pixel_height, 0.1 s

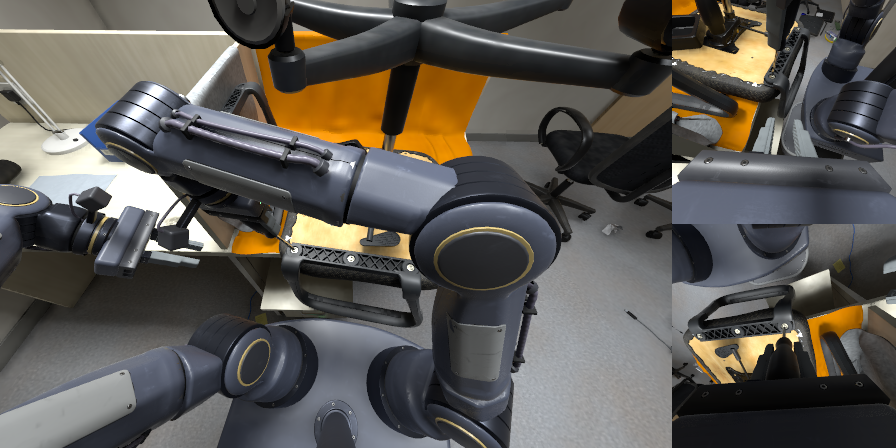R -131 346 240, 23 96 14, -94 18 29, 27. L -277 389 205, 76 65 8, 11 0 -99, 26. Base. Head 9 54. Camera 572, 0 81 58, 100 0 0

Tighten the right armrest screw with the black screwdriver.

R266227222508533504473 L193253182 B500500500 E500500
